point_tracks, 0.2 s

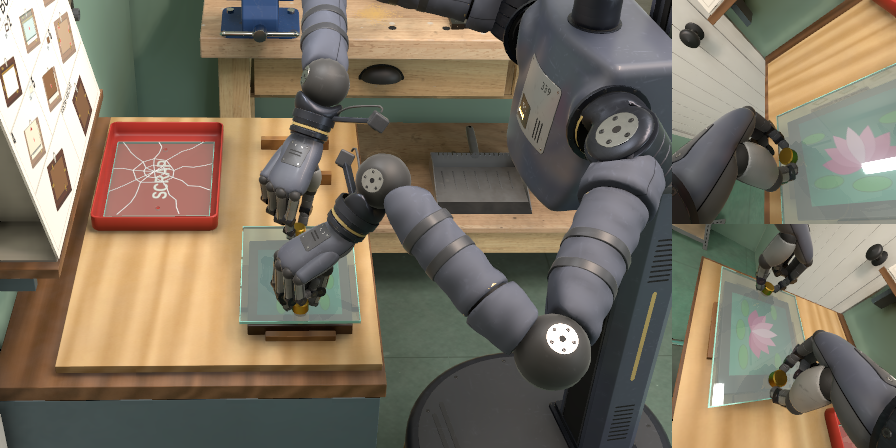R -59 2 1720, -4 80 60, -47 52 -72, 10, tips 15 30 125, 15 66 126, 6 43 74, -10 40 66, -21 39 59. L -49 107 1578, -4 80 60, 95 -15 27, 10, tips 15 -29 125, 15 -66 126, 6 -43 74, -10 -40 66, -21 -39 60. Base. Camera 1092, 3 -80 -59
0: (297.7, 159.1, 1.648)
1: (301.1, 219.2, 1.731)
2: (291.5, 229.2, 1.709)
3: (0.015, 0.030, 0.125)
4: (0.015, 0.066, 0.126)
5: (0.006, 0.043, 0.074)
6: (-0.010, 0.040, 0.066)
7: (-0.021, 0.039, 0.059)
10: (301.8, 230.8, 1.506)
11: (310.2, 296.9, 1.582)
12: (289.5, 300.5, 1.574)
13: (0.015, -0.029, 0.125)
14: (0.015, -0.066, 0.126)
15: (0.006, -0.043, 0.074)
16: (-0.010, -0.040, 0.066)
17: (-0.021, -0.039, 0.060)
base: (0.000, 0.000, 0.000)

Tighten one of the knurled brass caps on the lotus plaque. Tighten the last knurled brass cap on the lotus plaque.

0: (297.7, 159.2, 1.648)
1: (298.3, 221.0, 1.727)
2: (294.8, 228.5, 1.711)
3: (0.015, 0.031, 0.125)
4: (0.015, 0.062, 0.126)
5: (0.006, 0.044, 0.074)
6: (-0.010, 0.040, 0.067)
7: (-0.021, 0.039, 0.060)
10: (301.4, 230.6, 1.507)
11: (305.9, 296.6, 1.582)
12: (293.7, 301.2, 1.573)
13: (0.016, -0.041, 0.121)
14: (0.017, -0.054, 0.122)
15: (0.006, -0.043, 0.072)
16: (-0.010, -0.040, 0.063)
17: (-0.021, -0.040, 0.058)
